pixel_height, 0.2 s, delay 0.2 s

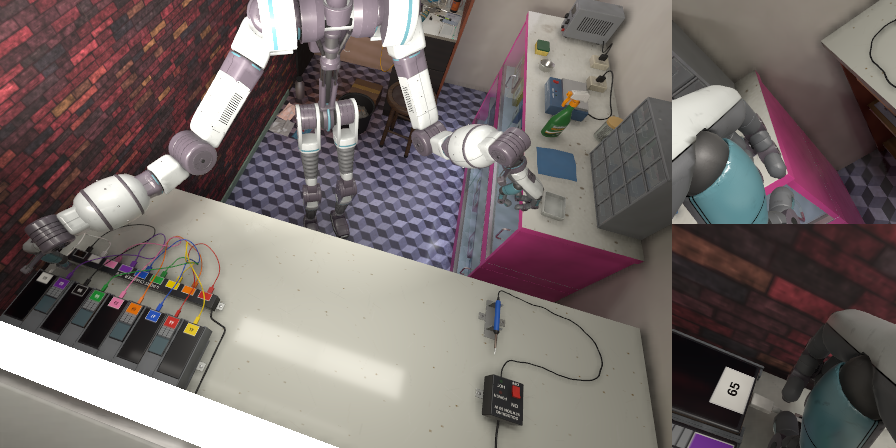R -855 1043 432, -4 99 -9, -91 0 41, 3, tips 24 41 133, 27 75 135, 9 54 93. L 632 902 609, 1 100 0, -96 1 29, 3, tips 24 -41 133, 27 -75 135, 9 -55 93. Base. Camera 1102, 4 86 50, 100 -5 0

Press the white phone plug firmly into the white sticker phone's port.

R059263053500500500498t500502500i500499500m500501500 L511205201500500500499t500500501i500500501m500500501 B500500500
